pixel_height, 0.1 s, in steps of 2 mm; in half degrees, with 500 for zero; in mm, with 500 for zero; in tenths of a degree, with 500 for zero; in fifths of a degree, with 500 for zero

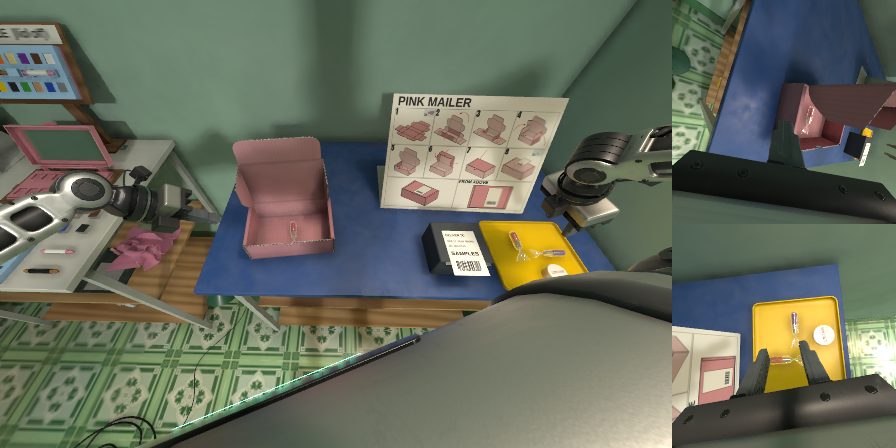R 499 404 289, 48 87 6, 13 0 -99, 41. L -289 424 312, 52 78 34, 82 -58 7, 0. Base. Head -19 55. Camera 1313, 0 82 57, 100 0 0

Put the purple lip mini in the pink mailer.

R577231444500518500500 L212218445 B500500500 E500500
